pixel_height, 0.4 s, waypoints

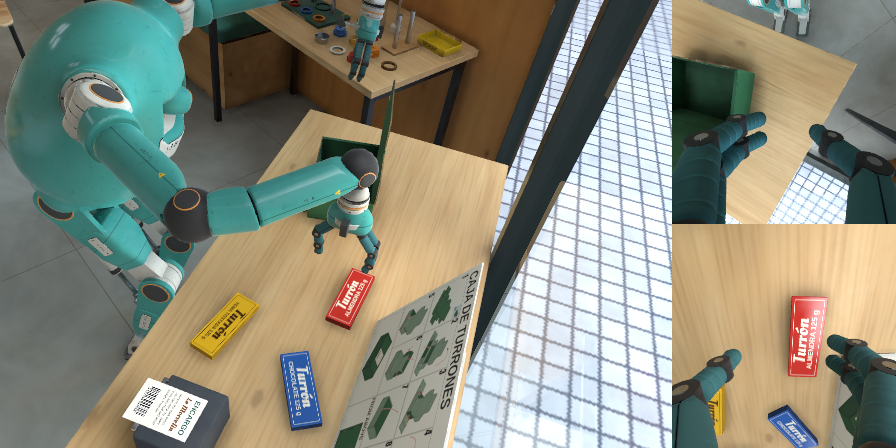R 101 854 769, -1 100 1, 95 1 -32, 88, tips 0 -54 146, 12 52 147, -12 52 147. L 127 756 1352, -16 96 -23, -3 23 97, 44, tips 0 35 146, 12 -26 147, -12 -25 147. Base. Camera 959, 7 70 71, 100 -10 0

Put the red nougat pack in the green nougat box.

R355273089499509499501t500500500i500501500m500501500 L353068209506533491484t500491500i500503500m500503500 B500500500
